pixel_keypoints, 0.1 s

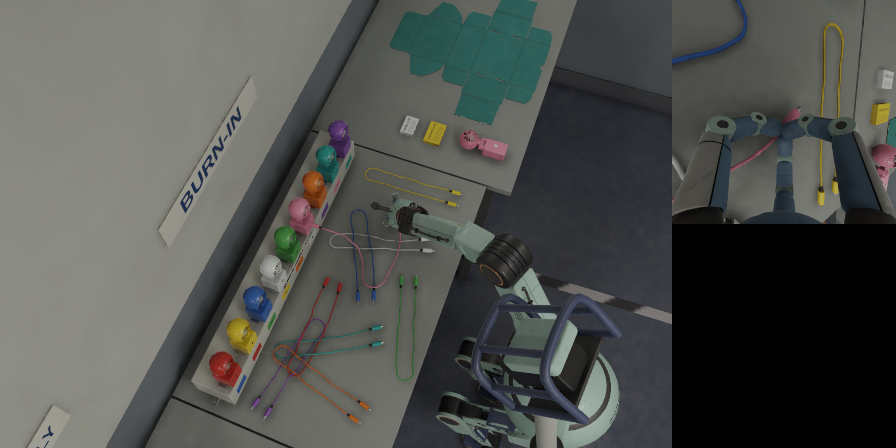R 190 -44 2114, -9 -15 99, 74 -67 -3, 2, tips 0 -10 132, 5 3 130, -9 6 133. Base. Camera 1868, -4 -47 -88

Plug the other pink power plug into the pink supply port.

R566482494557476494560472494t500507496i495497497m508494494
